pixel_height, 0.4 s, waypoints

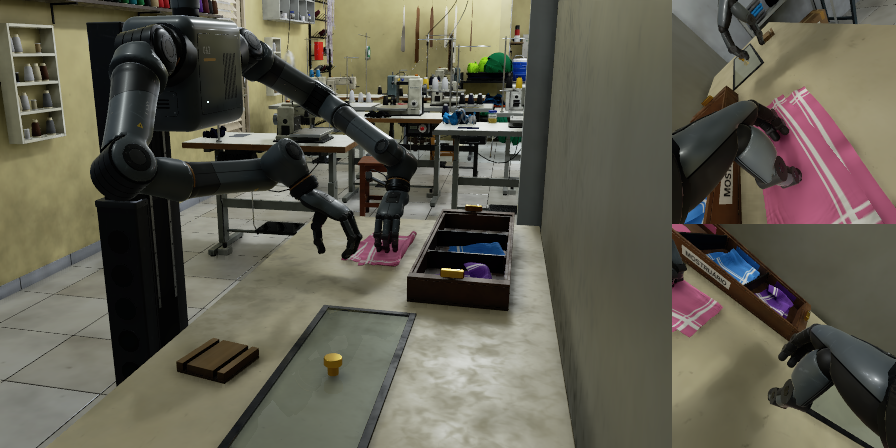R -6 410 1323, 1 100 0, 96 -1 -28, 45, tips 17 16 123, 26 78 124, 6 78 125, -15 78 121. L 125 481 1600, 0 100 1, 29 -1 96, 55, tips 17 -11 124, 27 -82 124, 6 -83 125, -16 -82 121. Base. Camera 501, 0 26 97, 100 1 0

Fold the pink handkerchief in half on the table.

R340247086500501501491t500505500i499493500m500492500r501494500 L384238027500499500501t500500500i500500500m500500500r500500500 B500500500
